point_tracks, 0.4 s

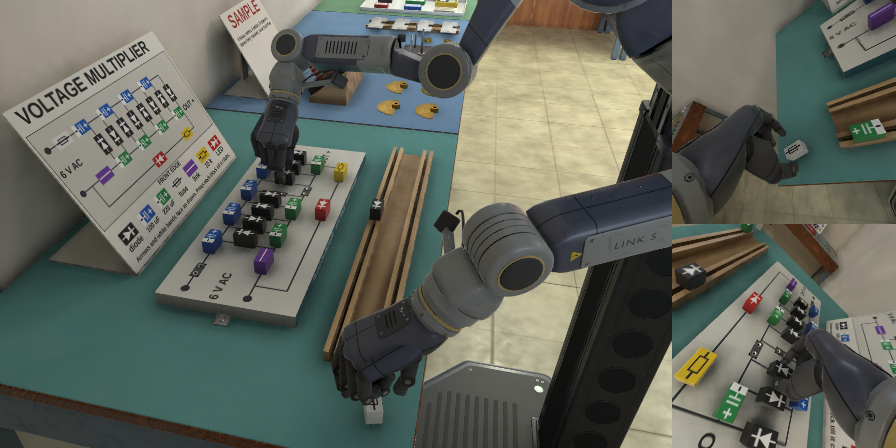R -102 -96 1094, -2 83 56, -26 53 -80, 7, tips 16 31 124, 16 61 125, 6 45 63, -10 43 56, -22 42 51. L 44 188 648, -1 82 57, 100 -3 6, 29, tips 15 -17 124, 15 -77 125, 6 -44 74, -10 -40 66, -22 -39 60. Base. Camera 583, 0 -82 -57
0: (280.6, 116.2, 1.027)
1: (285.2, 170.6, 1.105)
2: (280.6, 176.9, 1.083)
3: (0.016, 0.031, 0.124)
4: (0.016, 0.061, 0.125)
5: (0.006, 0.045, 0.063)
6: (-0.010, 0.043, 0.056)
7: (-0.022, 0.042, 0.051)
10: (377.8, 309.7, 0.579)
11: (393.6, 384.6, 0.649)
12: (351.6, 386.7, 0.647)
13: (0.015, -0.017, 0.124)
14: (0.015, -0.077, 0.125)
15: (0.006, -0.044, 0.074)
16: (-0.010, -0.040, 0.066)
17: (-0.022, -0.039, 0.060)
base: (0.000, 0.000, 0.000)

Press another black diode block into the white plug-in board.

0: (280.5, 116.3, 1.027)
1: (285.0, 170.9, 1.104)
2: (280.8, 176.8, 1.084)
6: (-0.011, 0.042, 0.056)
7: (-0.021, 0.041, 0.051)
10: (376.9, 320.5, 0.590)
11: (389.5, 393.1, 0.659)
12: (354.6, 395.1, 0.657)
13: (0.015, -0.022, 0.124)
14: (0.015, -0.072, 0.125)
